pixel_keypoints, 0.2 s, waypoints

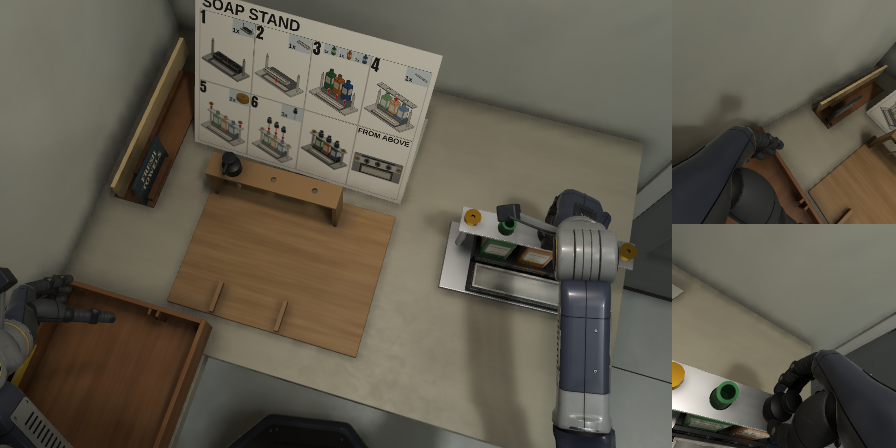R 342 12 975, 0 35 93, 47 -82 31, 25, tips 14 26 124, 24 68 125, 6 66 125, -10 41 56, -22 41 51. L -367 110 896, 60 -2 80, 75 36 -56, 96, tips 15 12 123, 21 -106 124, 4 -106 125, -13 -107 122, -28 -104 102. Base. Camera 1072, -1 -35 -94

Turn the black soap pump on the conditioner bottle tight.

R739464502705517506720500497t502513497i499494499m500495499r500502499l500500500 L165627500 B500500500
